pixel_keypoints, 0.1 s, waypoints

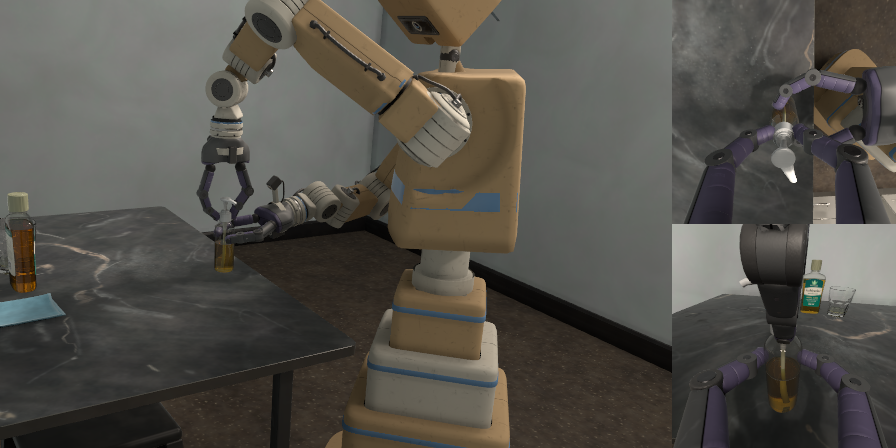R -214 22 1317, -77 30 -56, -63 -25 73, 29, tips 0 -24 145, 0 22 145. L -214 -22 1305, -7 96 27, 86 -8 51, 16, tips 0 16 145, 0 -16 146. Camera 460, 6 -96 -27

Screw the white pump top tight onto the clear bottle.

R440489502394521506385514498t500514495i500482494 L390390500394481497383482502t500486494i500519491
